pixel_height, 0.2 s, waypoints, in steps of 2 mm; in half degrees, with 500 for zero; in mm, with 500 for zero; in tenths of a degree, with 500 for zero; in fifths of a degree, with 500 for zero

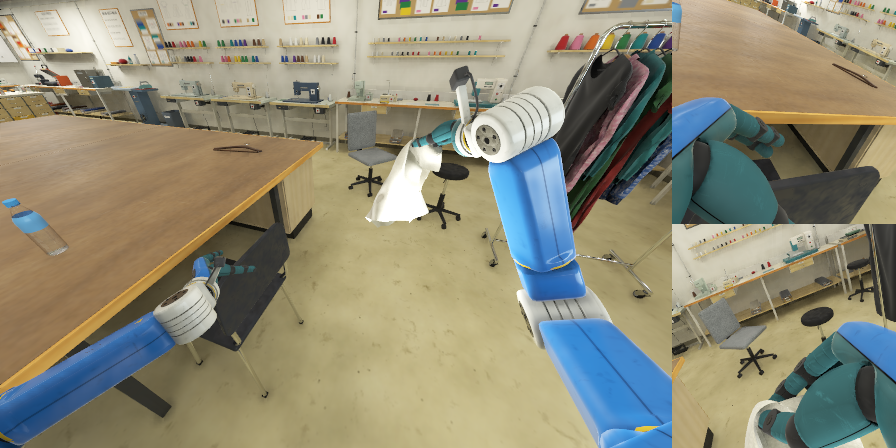R 186 151 508, -59 48 65, 74 0 67, 0, tips 18 40 123, 18 55 125, 6 45 63. L -271 434 421, 38 50 78, 90 0 -44, 96, tips 15 12 123, 21 -106 124, 4 -106 125. Base. Head 0 36. Camera 1403, 0 59 81, 100 0 0

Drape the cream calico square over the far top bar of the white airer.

R419143626500500500500t499513496i501485494m500500499 L233261485500500500500 B489466399 E500501
